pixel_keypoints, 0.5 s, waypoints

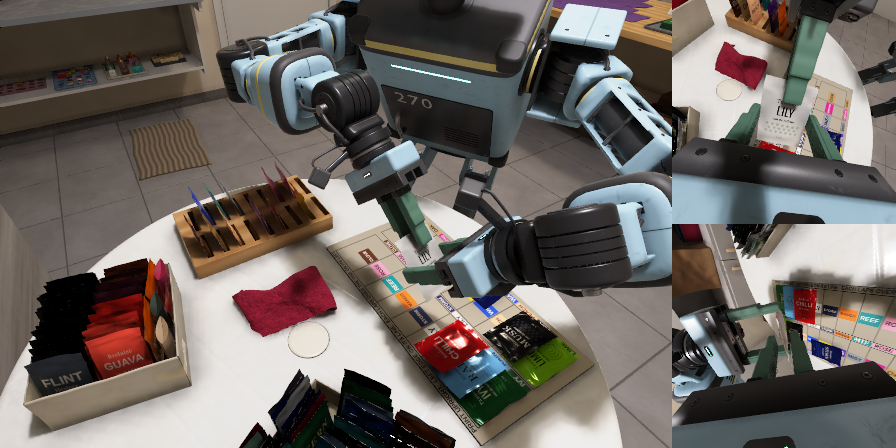R 109 18 566, 47 88 7, -46 17 87, 19. L 130 52 560, -47 15 87, 76 -43 48, 63. Base. Camera 570, 0 -75 -66

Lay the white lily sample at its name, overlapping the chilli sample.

R497369511544479539524486529 L662555525612552518582608523 B500500500
